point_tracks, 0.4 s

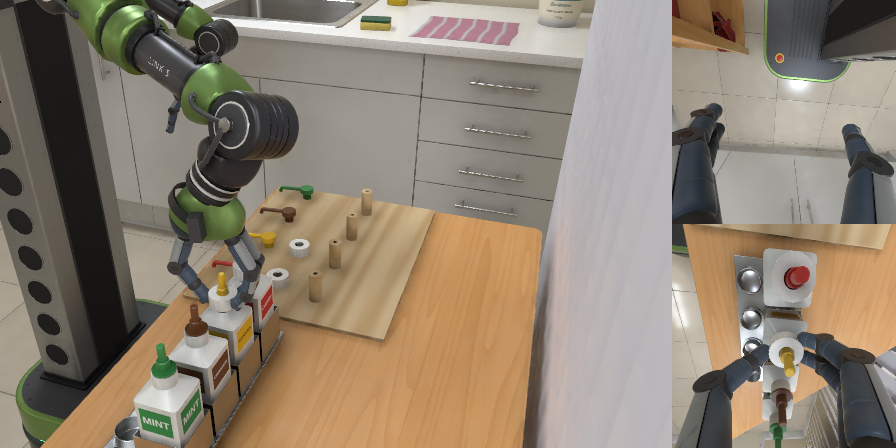R -146 87 805, 5 87 49, 99 2 -15, 28, tips 0 -22 145, 12 22 146, -12 23 146. L -328 -219 1505, -1 86 51, -95 -17 27, 126, tips 0 75 145, 12 -74 147, -12 -74 147. Base. Camera 1394, 1 -86 -50
0: (205.4, 208.4, 0.746)
1: (202.0, 291.0, 0.809)
2: (238.2, 292.5, 0.802)
3: (0.000, -0.022, 0.145)
4: (0.012, 0.022, 0.146)
5: (-0.012, 0.023, 0.146)
10: (191.7, 81.2, 1.444)
11: (169.7, 126.6, 1.524)
12: (224.6, 134.6, 1.486)
13: (0.000, 0.075, 0.145)
14: (0.012, -0.074, 0.147)
15: (-0.012, -0.074, 0.147)
base: (0.000, 0.000, 0.000)

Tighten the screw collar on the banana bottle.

0: (206.5, 206.7, 0.749)
1: (210.0, 288.0, 0.813)
2: (230.3, 294.2, 0.798)
3: (0.000, -0.008, 0.140)
4: (0.012, 0.012, 0.143)
5: (-0.012, 0.010, 0.142)
10: (191.7, 81.2, 1.444)
11: (169.8, 126.6, 1.524)
12: (224.7, 134.6, 1.485)
